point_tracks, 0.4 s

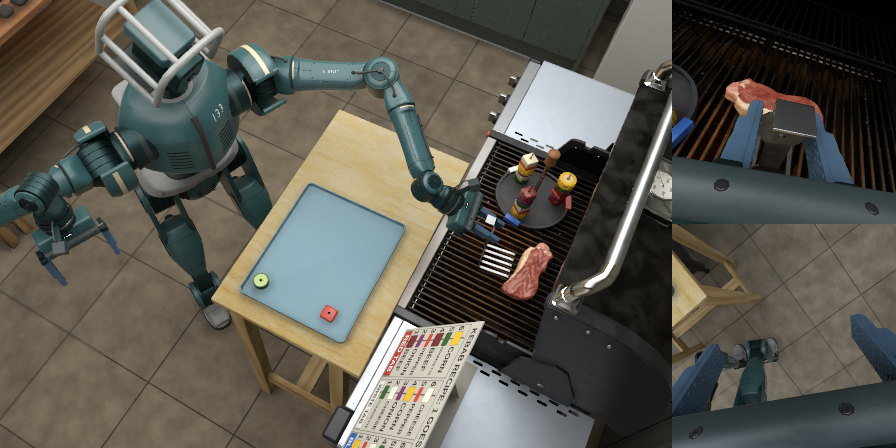R -516 83 1293, 17 68 72, -81 51 -30, 110. L 392 17 1518, 84 51 20, -38 81 -45, 35. Base. Camera 1453, 0 -49 -87
0: (59.7, 223.7, 1.208)
1: (116.1, 246.2, 1.313)
2: (58.6, 279.4, 1.274)
10: (455.7, 204.8, 1.494)
11: (492.0, 239.2, 1.505)
12: (498.0, 220.8, 1.530)
base: (0.000, 0.000, 0.000)

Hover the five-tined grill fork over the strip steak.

0: (59.6, 223.8, 1.207)
1: (116.0, 246.3, 1.312)
2: (58.5, 279.5, 1.274)
10: (455.4, 205.5, 1.497)
11: (493.6, 233.9, 1.516)
12: (495.7, 227.3, 1.525)
